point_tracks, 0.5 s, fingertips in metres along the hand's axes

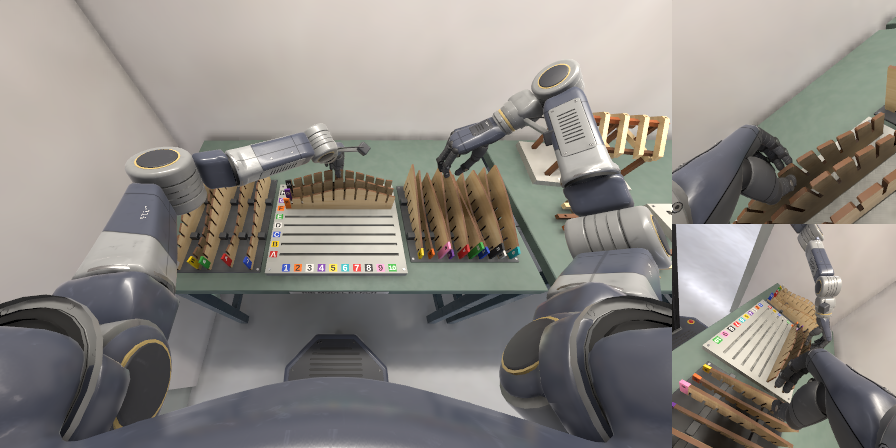R 311 -140 596, 0 54 84, -100 0 0, 16, tips 15 32 124, 24 62 125, 6 63 125, -9 40 66, -22 39 59. L 10 -177 748, 10 50 86, -12 86 -49, 13, tips 15 -33 124, 21 -61 125, 4 -61 125, -13 -61 121, -28 -63 109. Base. Head 0 57. Camera 663, 0 -54 -84
0: (475.8, 130.4, 0.495)
1: (458.6, 170.3, 0.596)
2: (445.1, 170.3, 0.596)
3 thumb: (0.015, 0.032, 0.124)
4 index: (0.024, 0.062, 0.125)
5 middle: (0.006, 0.063, 0.125)
6 ring: (-0.009, 0.040, 0.066)
7 little: (-0.022, 0.039, 0.059)
10: (334.4, 140.4, 0.646)
11: (337.4, 173.6, 0.740)
12: (338.5, 166.2, 0.757)
13 thumb: (0.015, -0.033, 0.124)
14 index: (0.021, -0.061, 0.125)
15 middle: (0.004, -0.061, 0.125)
16 ring: (-0.013, -0.061, 0.121)
17 little: (-0.028, -0.063, 0.109)
base: (0.000, 0.000, 0.000)
head: (0.001, 1.000)

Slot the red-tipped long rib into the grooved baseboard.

0: (475.7, 130.6, 0.495)
1: (458.6, 170.4, 0.596)
2: (445.1, 170.4, 0.596)
3 thumb: (0.015, 0.031, 0.124)
5 middle: (0.006, 0.062, 0.125)
7 little: (-0.021, 0.039, 0.060)
10: (319.1, 129.2, 0.598)
11: (326.3, 165.6, 0.694)
12: (325.8, 157.1, 0.711)
13 thumb: (0.015, -0.031, 0.124)
14 index: (0.021, -0.062, 0.125)
15 middle: (0.004, -0.062, 0.125)
16 ring: (-0.013, -0.063, 0.121)
17 little: (-0.027, -0.064, 0.109)
